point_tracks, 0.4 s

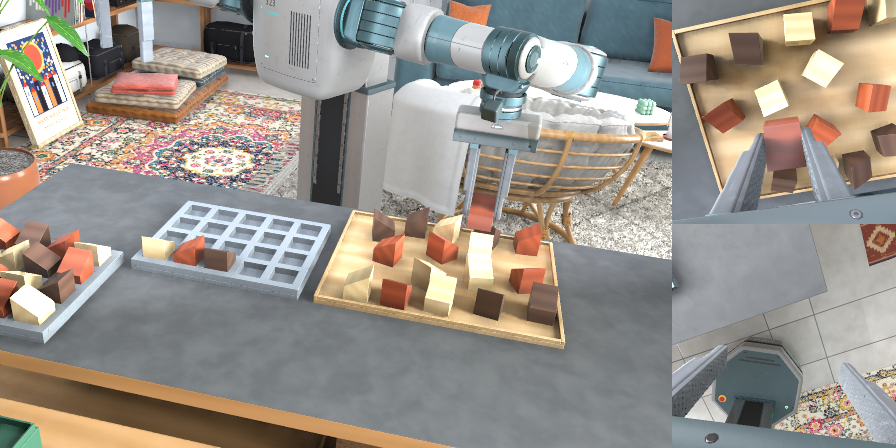R -433 -362 1390, -7 88 47, -77 -35 54, 128. L 244 -26 1127, -6 88 47, -96 -18 20, 39. Base. Camera 620, 7 -88 -47
0: (120.4, -13.3, 1.334)
1: (147.2, 55.2, 1.351)
2: (104.1, 40.1, 1.430)
10: (493.7, 140.0, 1.071)
11: (463.6, 204.5, 1.132)
12: (499.1, 210.6, 1.121)
base: (0.000, 0.000, 0.000)

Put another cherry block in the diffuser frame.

0: (120.4, -13.4, 1.334)
1: (147.2, 55.1, 1.351)
2: (104.1, 40.1, 1.430)
10: (418.1, 138.5, 1.052)
11: (394.5, 204.8, 1.112)
12: (422.6, 209.7, 1.104)
base: (0.000, 0.000, -0.001)
